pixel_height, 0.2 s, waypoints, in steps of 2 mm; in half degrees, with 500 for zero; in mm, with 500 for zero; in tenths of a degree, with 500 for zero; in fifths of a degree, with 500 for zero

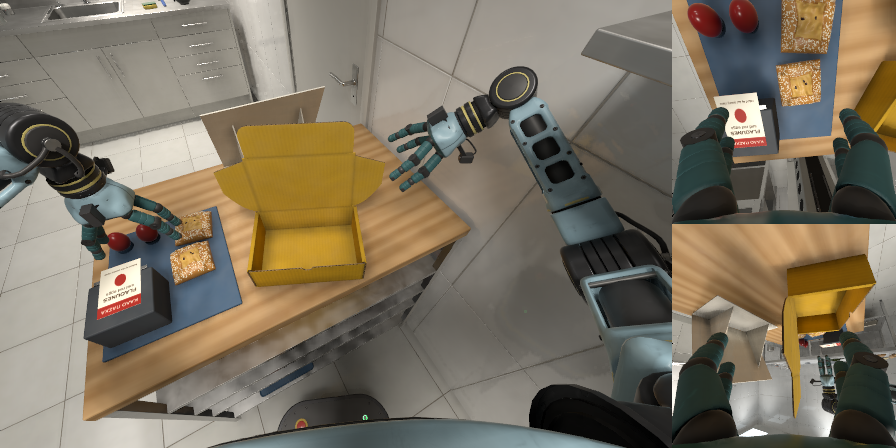R 138 359 455, -74 67 6, -10 -2 -99, 112, tips 19 -66 131, 19 66 131, -19 66 131, -19 -66 131. L -382 409 288, 0 100 0, 94 0 34, 112, tips 19 66 131, 19 -66 131, -19 -66 131, -19 66 131. Base. Head -6 52. Camera 1481, 0 79 61, 100 0 0

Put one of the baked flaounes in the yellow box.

R398159561500500500500t500500501i500500501m500500500r500500501 L141232534t500497500i500503500m500503500r500497500 B500500500
